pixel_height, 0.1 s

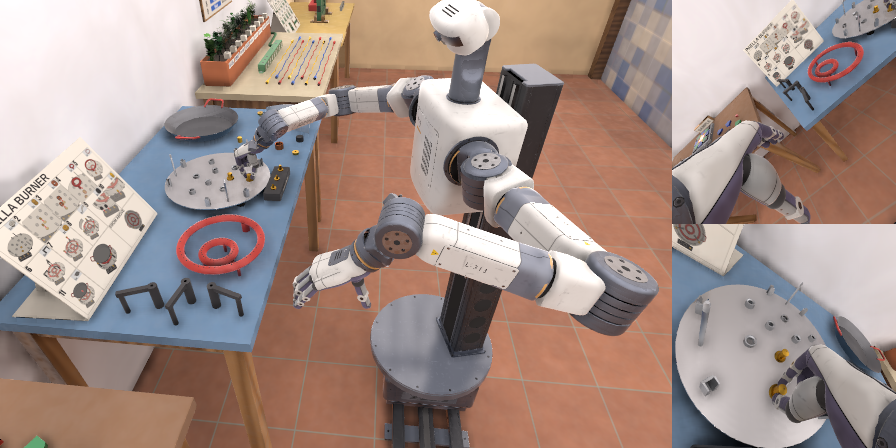R -298 774 1228, -1 100 0, -93 -1 37, 3, tips 15 34 124, 16 59 125, 7 45 62, -10 42 56, -22 42 51. L -7 597 526, 0 100 0, 98 0 -20, 96, tips 15 12 123, 21 -106 124, 4 -106 125, -13 -107 122, -28 -104 102. Base. Camera 819, 0 63 78, 100 1 0

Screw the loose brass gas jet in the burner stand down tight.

R248174045500515500497t502519493i502483493m500500500r500500500l500500500 L333297223 B500500500
